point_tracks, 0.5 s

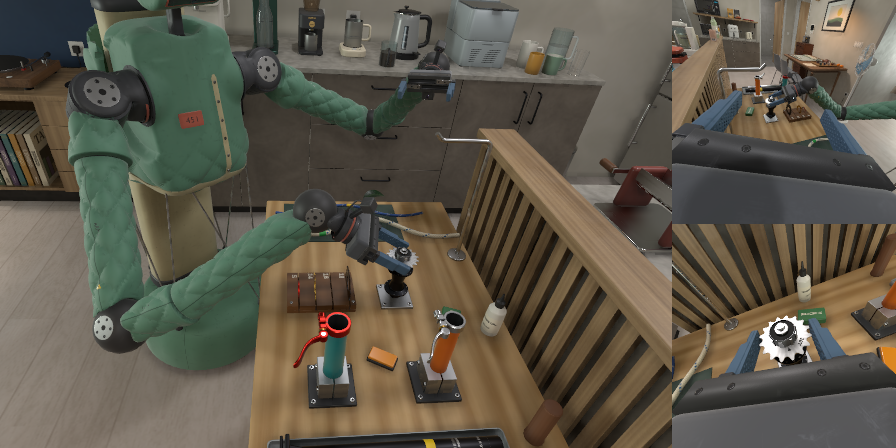R 139 68 881, 87 45 21, -11 59 -80, 67. L 224 -327 1069, -29 61 -74, -95 -13 27, 110. Camera 1468, 7 -80 -59
0: (352.2, 229.8, 0.856)
1: (401.2, 242.6, 0.916)
2: (401.9, 269.5, 0.846)
10: (429.3, 77.3, 1.157)
11: (397.8, 92.6, 1.086)
12: (449.6, 95.1, 1.051)

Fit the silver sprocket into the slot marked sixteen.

0: (353.7, 216.1, 0.835)
1: (403.7, 232.5, 0.888)
2: (404.5, 253.9, 0.832)
10: (429.3, 77.3, 1.157)
11: (397.8, 92.7, 1.086)
12: (449.6, 95.1, 1.051)
